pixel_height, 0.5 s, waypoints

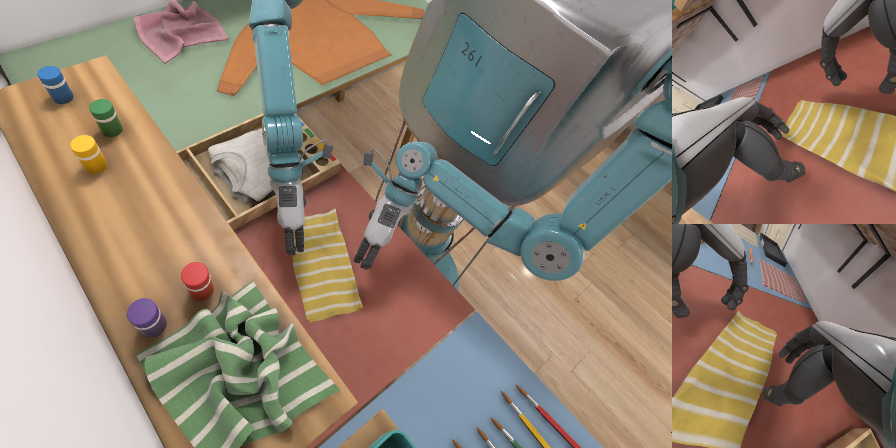R 6 773 438, 13 99 0, 1 0 -100, 52, tips 15 13 124, 21 80 125, 4 80 125. L 150 773 416, -13 99 4, 30 0 95, 52, tips 15 -13 124, 21 -80 125, 4 -81 125. Base. Camera 866, 10 85 52, 99 -11 0

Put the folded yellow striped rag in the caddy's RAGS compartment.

R304255049499448495501t500500500m500500500 L343249049499465505499t500500500i500500500m500500500 B500500500
